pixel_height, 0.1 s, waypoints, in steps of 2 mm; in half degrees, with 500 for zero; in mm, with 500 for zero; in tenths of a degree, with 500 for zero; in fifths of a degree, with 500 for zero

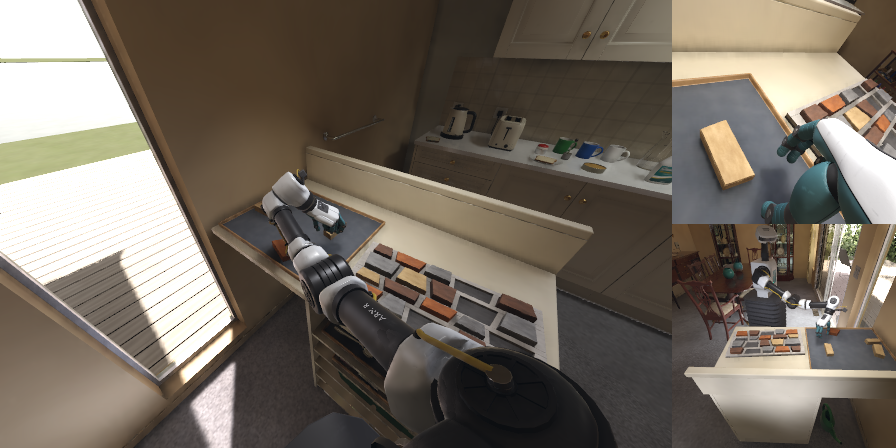R -19 498 619, 0 98 21, 100 0 -3, 53, tips 15 13 124, 23 81 125, 6 81 126, -10 40 66, -21 39 60. Base. Head -38 36. Camera 1463, 1 61 79, 100 -2 0

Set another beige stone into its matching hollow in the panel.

R327227482499499500499t500500500i500500500m500501500r500500500l500500501 B551543446 E501500
